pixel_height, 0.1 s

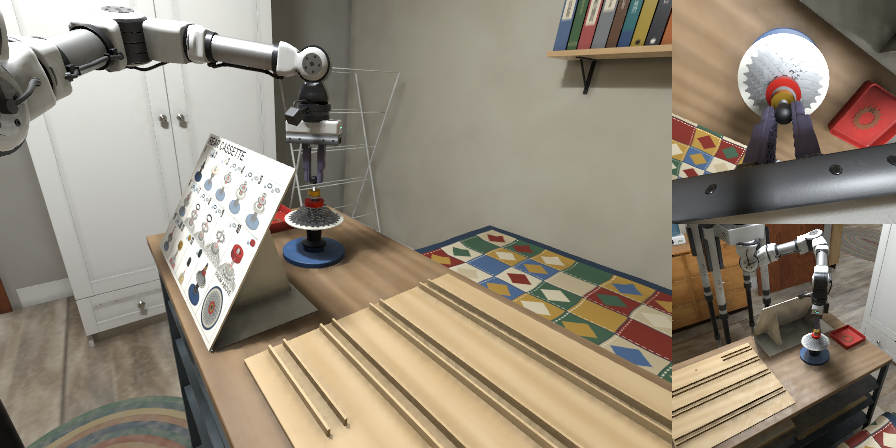R -43 185 730, 0 100 0, -98 0 18, 17. Base. Camera 377, 1 38 93, 100 -3 0

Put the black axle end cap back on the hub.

R313177189500500500484 B500500500
